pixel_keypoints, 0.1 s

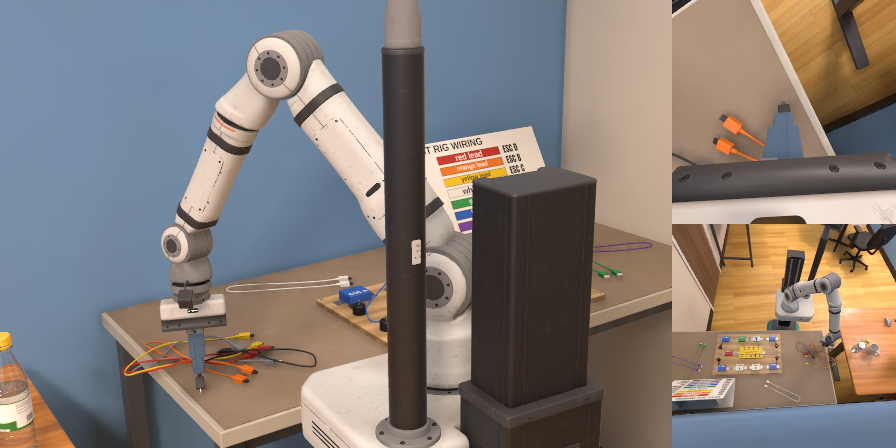R -242 250 1630, 6 98 18, -99 9 -13, 0. Base. Camera 1576, -3 -96 -29

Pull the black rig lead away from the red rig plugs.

R357614492367711492356713492
